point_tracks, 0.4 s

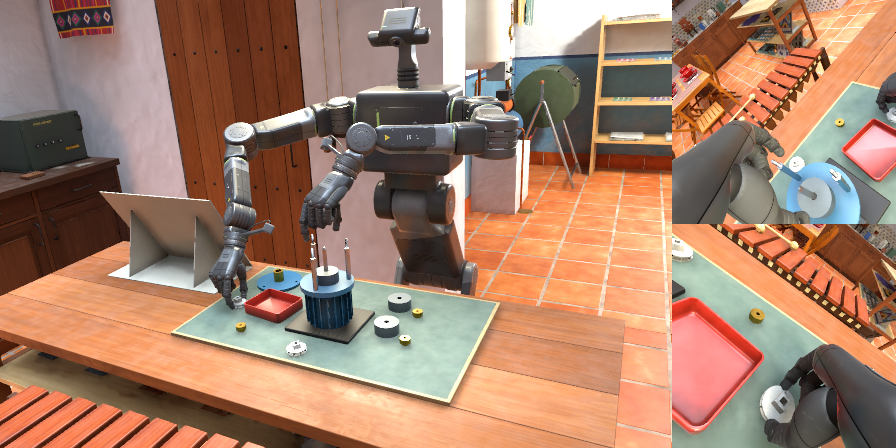R -259 200 1453, 17 94 28, -44 33 -84, 22, tips 15 21 124, 15 72 125, 6 45 63, -10 42 56, -22 41 52. L -33 16 1255, 1 91 41, 77 -27 58, 46, tips 15 -5 124, 15 -88 126, 6 -43 74, -10 -40 66, -22 -39 60. Base. Camera 1519, -7 -94 -33
0: (226.2, 256.9, 1.418)
1: (241.0, 295.6, 1.470)
2: (231.7, 302.7, 1.435)
3: (0.015, 0.021, 0.124)
4: (0.015, 0.072, 0.125)
5: (0.006, 0.045, 0.063)
6: (-0.010, 0.042, 0.056)
7: (-0.022, 0.041, 0.052)
10: (319.4, 180.0, 1.206)
11: (331.7, 225.9, 1.274)
12: (308.8, 233.9, 1.235)
13: (0.015, -0.005, 0.124)
14: (0.015, -0.088, 0.126)
15: (0.006, -0.043, 0.074)
16: (-0.010, -0.040, 0.066)
17: (-0.022, -0.039, 0.060)
base: (0.000, 0.000, 0.000)

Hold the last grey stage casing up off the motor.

0: (226.4, 256.9, 1.417)
1: (239.6, 296.9, 1.462)
2: (233.7, 301.4, 1.440)
3: (0.016, 0.032, 0.123)
4: (0.016, 0.062, 0.124)
7: (-0.021, 0.041, 0.051)
10: (320.2, 181.5, 1.206)
11: (332.3, 227.4, 1.274)
12: (309.6, 235.4, 1.235)
17: (-0.021, -0.039, 0.059)
